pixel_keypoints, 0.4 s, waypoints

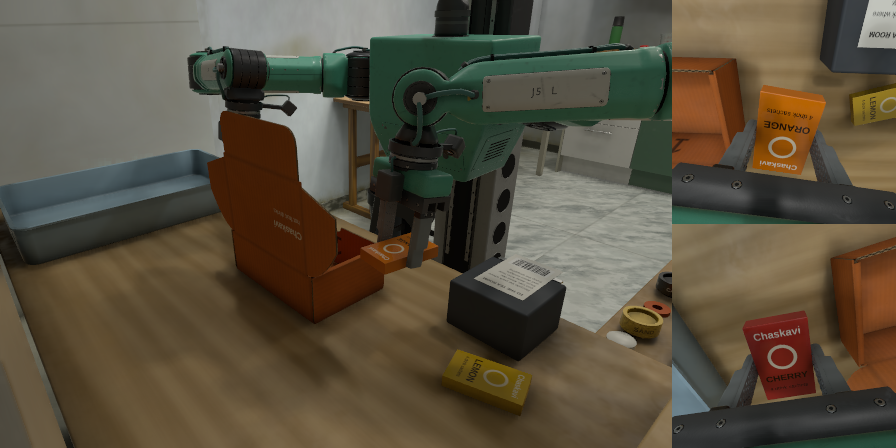R -187 -90 917, -9 94 34, 57 33 -76, 56. L 88 36 644, -10 94 34, 53 34 -78, 56. Base. Camera 423, -2 -91 -41

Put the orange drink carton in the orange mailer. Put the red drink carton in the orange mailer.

R421353470410440466430453474 L510389614517514617489493597 B500500500
